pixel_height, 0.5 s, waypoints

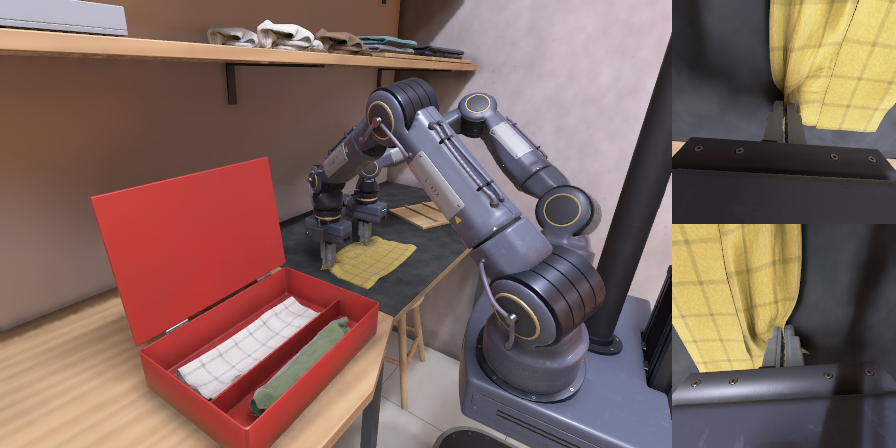R 94 457 997, 2 100 -2, -82 3 57, 2. L -8 457 853, 2 100 -2, 83 -3 -56, 3. Base. Camera 471, 1 38 93, 100 -2 0

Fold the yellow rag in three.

R367230043494500490498 L332254045495500492503 B500500500
